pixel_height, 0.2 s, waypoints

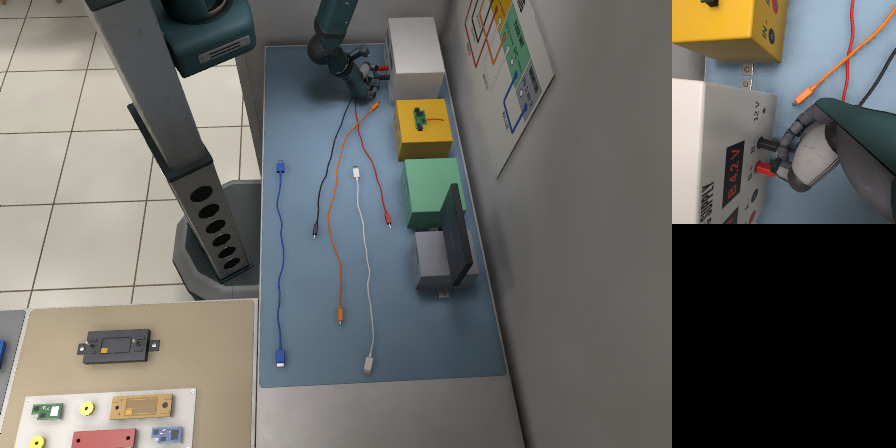R 136 1038 1019, 67 34 65, 7 85 -52, 0, tips 18 38 106, 18 56 110, 7 44 64. Base. Camera 1076, 1 88 47, 100 -1 0

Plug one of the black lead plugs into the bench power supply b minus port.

R378076038500500500505t500493501i499507497m500500510 B500500500
